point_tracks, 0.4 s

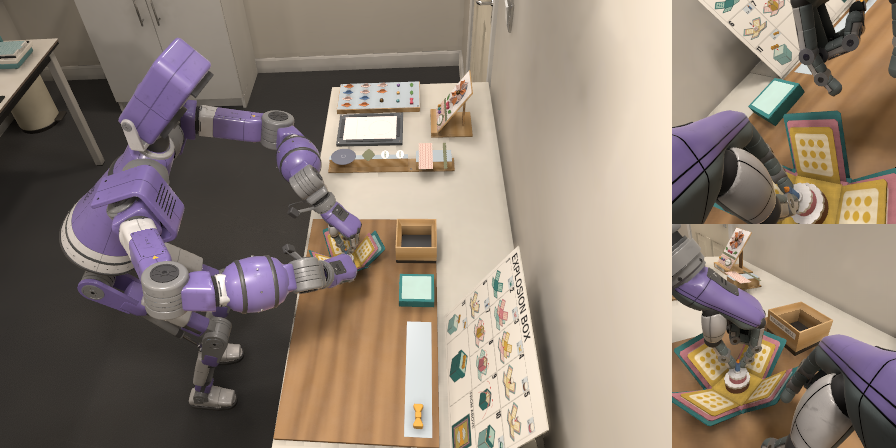R -4 131 1525, -11 38 92, 87 -41 28, 24, tips 15 20 124, 15 74 125, 6 43 74, -10 40 66. L 28 68 1637, 9 70 71, -88 -28 39, 0, tips 15 -38 123, 16 -55 125, 7 -45 63, -10 -42 56. Base. Camera 1269, -10 -70 -71
0: (339.0, 259.4, 1.415)
1: (325.6, 278.9, 1.519)
2: (341.0, 271.4, 1.531)
3: (0.015, 0.020, 0.124)
4: (0.015, 0.074, 0.125)
5: (0.006, 0.043, 0.074)
6: (-0.010, 0.040, 0.066)
10: (341.7, 216.9, 1.552)
11: (342.3, 247.2, 1.641)
12: (348.8, 249.4, 1.633)
13: (0.015, -0.038, 0.123)
14: (0.016, -0.055, 0.125)
15: (0.007, -0.045, 0.063)
16: (-0.010, -0.042, 0.056)
base: (0.000, 0.000, 0.000)

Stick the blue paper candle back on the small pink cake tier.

0: (339.2, 259.6, 1.415)
1: (325.8, 279.1, 1.519)
2: (341.1, 271.5, 1.531)
3: (0.014, 0.019, 0.124)
10: (342.2, 216.4, 1.551)
11: (342.7, 246.7, 1.640)
12: (349.3, 248.9, 1.632)
13: (0.016, -0.047, 0.121)
14: (0.017, -0.047, 0.122)
15: (0.007, -0.045, 0.062)
16: (-0.010, -0.043, 0.056)
